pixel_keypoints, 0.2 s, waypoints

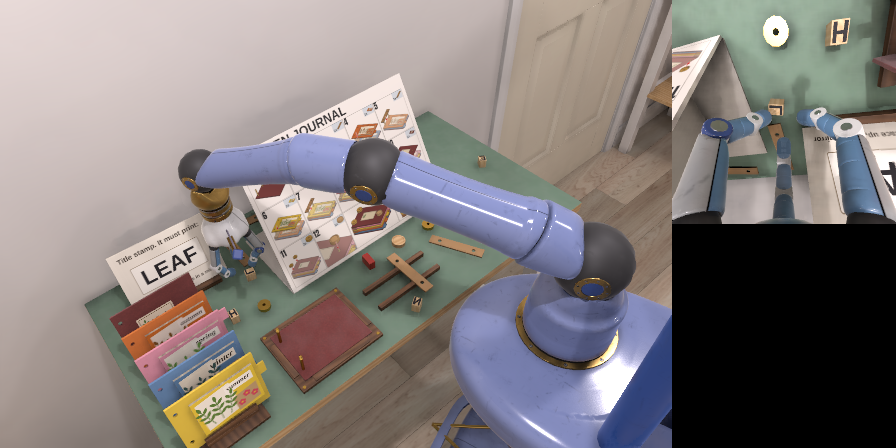R -198 76 1137, 14 67 73, -99 4 15, 34, tips 0 -25 147, 22 13 147, -22 12 147. Base. Camera 908, -8 -69 -72

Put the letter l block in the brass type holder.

R391497513418555512396556511t500500500i500499500m499500500 B500500500
